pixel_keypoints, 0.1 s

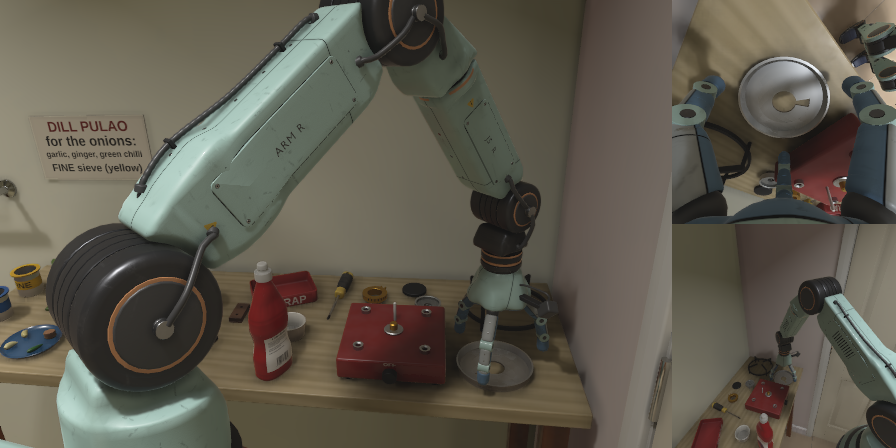R 257 199 903, 5 92 39, -100 7 -3, 139, tips 0 -78 147, 67 39 147, -67 39 147. Base. Camera 598, -5 -92 -40

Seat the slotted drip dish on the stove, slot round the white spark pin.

R661590503705680502606692503t500500500i500500500m500500500
